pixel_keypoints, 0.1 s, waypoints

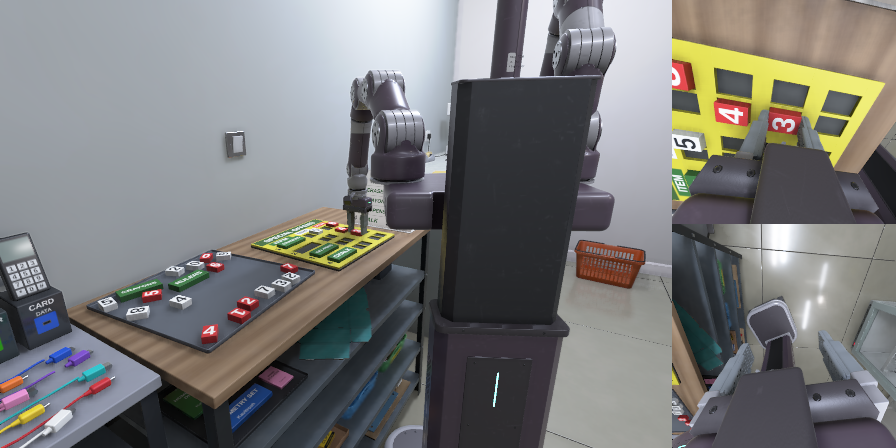R 586 -124 1100, 2 96 30, 95 7 -29, 94. L 79 21 1366, 2 95 30, 82 15 -55, 42. Base. Camera 457, -2 -96 -30

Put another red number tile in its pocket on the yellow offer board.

R702374500676435500718437500 L520462502527512504514508499 B500500499
